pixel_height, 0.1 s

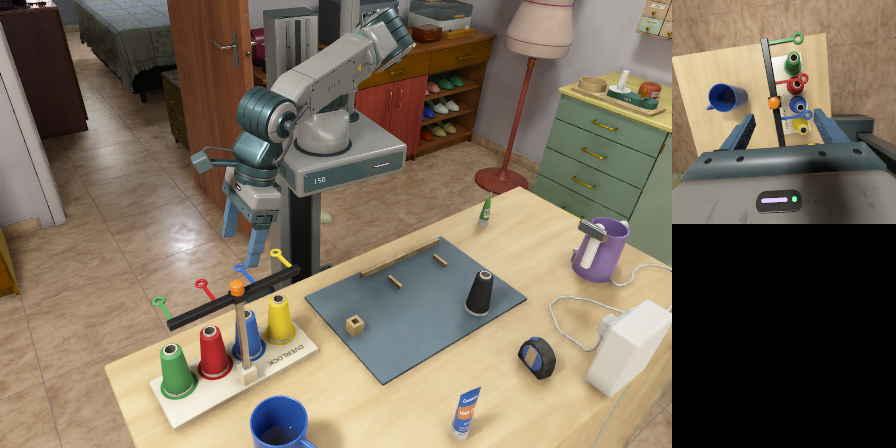R -143 510 654, -23 96 -15, -54 1 84, 84. Base. Camera 839, 2 58 82, 100 -3 0

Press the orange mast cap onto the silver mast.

R246224343496500507526 B500500500
